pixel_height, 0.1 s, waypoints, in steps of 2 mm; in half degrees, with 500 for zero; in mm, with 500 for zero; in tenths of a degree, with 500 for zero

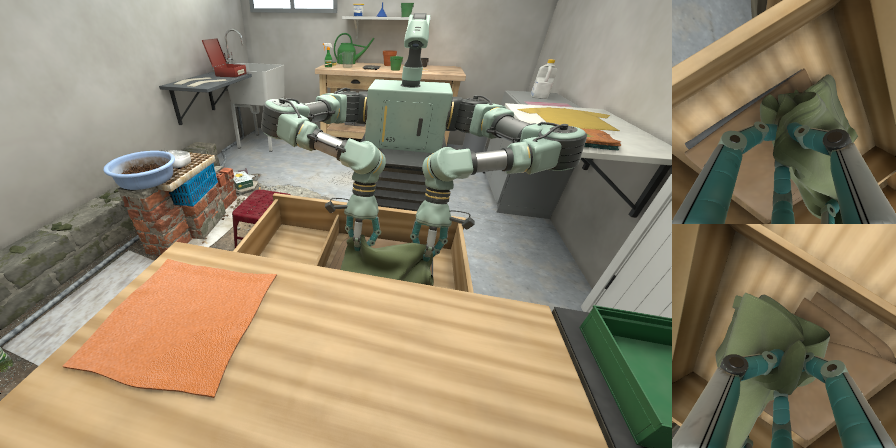R 66 535 672, -6 97 -25, 23 26 94, 10, tips 0 -7 144, 2 12 144, -18 6 143. L 248 535 634, -7 96 -27, -23 -27 -93, 8, tips 0 12 146, 9 -7 145, -9 -8 146. Base. Camera 1358, 0 57 82, 100 -1 0

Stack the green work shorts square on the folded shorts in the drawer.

R358244406498500501517t500527480i473473469m532486478 L425253406497500501527t500469478i466521468m535523466 B500500500
